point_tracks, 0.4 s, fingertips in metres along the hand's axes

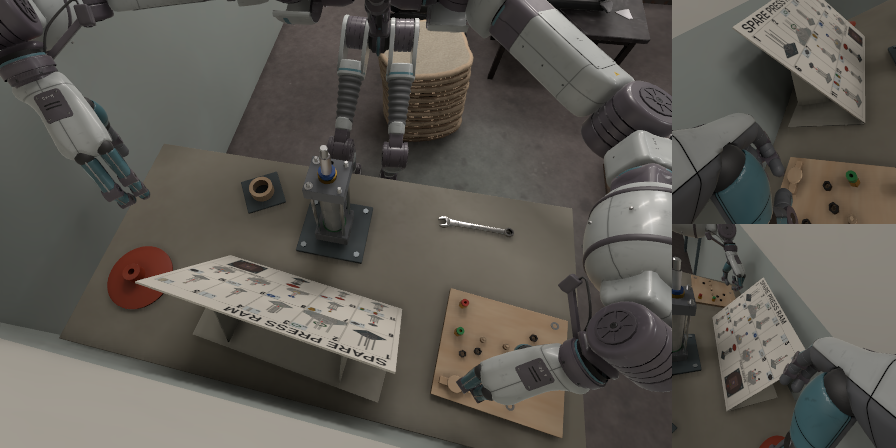R -359 -92 609, 6 44 90, 46 78 -41, 87, tips 21 4 153, 34 111 155, 10 111 155. L 271 270 634, 6 43 90, 93 -35 11, 8, tips 24 -38 134, 26 -78 136, 9 -54 93. Base. Camera 789, -6 -44 -90
0: (75.4, 120.8, 0.501)
1: (118.5, 147.8, 0.631)
2: (132.4, 192.9, 0.587)
3 thumb: (0.021, 0.004, 0.153)
4 index: (0.034, 0.111, 0.155)
5 middle: (0.010, 0.111, 0.155)
10: (513.6, 369.9, 0.526)
11: (493.8, 371.0, 0.635)
12: (480.0, 377.3, 0.632)
13 thumb: (0.024, -0.038, 0.134)
14 index: (0.026, -0.078, 0.136)
15 middle: (0.009, -0.054, 0.093)
base: (0.000, 0.000, 0.000)

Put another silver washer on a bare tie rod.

0: (75.5, 121.0, 0.502)
1: (118.6, 148.0, 0.631)
2: (132.5, 193.0, 0.587)
3 thumb: (0.022, 0.004, 0.153)
4 index: (0.034, 0.112, 0.155)
5 middle: (0.010, 0.112, 0.155)
10: (543.1, 406.0, 0.539)
11: (518.5, 400.8, 0.649)
12: (506.1, 408.6, 0.644)
13 thumb: (0.024, -0.039, 0.134)
14 index: (0.026, -0.077, 0.136)
15 middle: (0.009, -0.055, 0.093)
